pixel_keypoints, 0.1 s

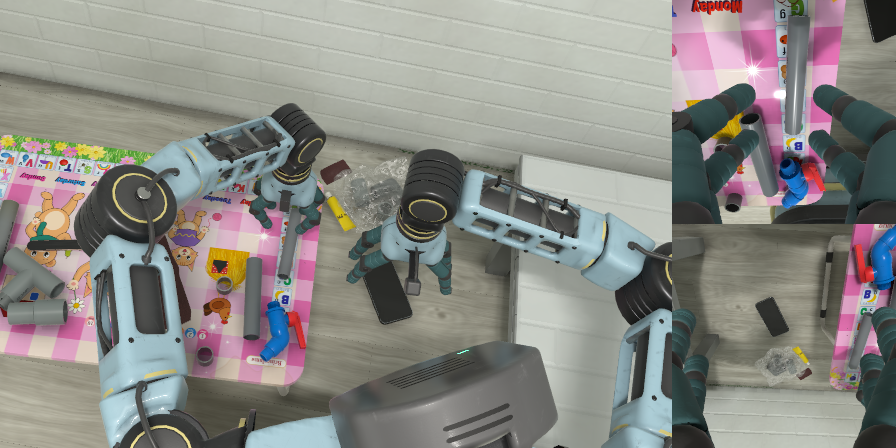R 91 65 1126, -10 49 87, -99 -13 -4, 112, tips 19 -66 131, 19 66 131, -19 66 131, -19 -66 131. L -81 -14 1305, -11 50 86, 98 17 2, 37, tips 19 27 131, 19 -27 131, -19 -27 131, -19 27 131. Camera 1488, 10 -49 -87

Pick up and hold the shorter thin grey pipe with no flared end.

R579506500609576500517559500 L462424518474487517440478518t500500500i500500500m500500500r500500500
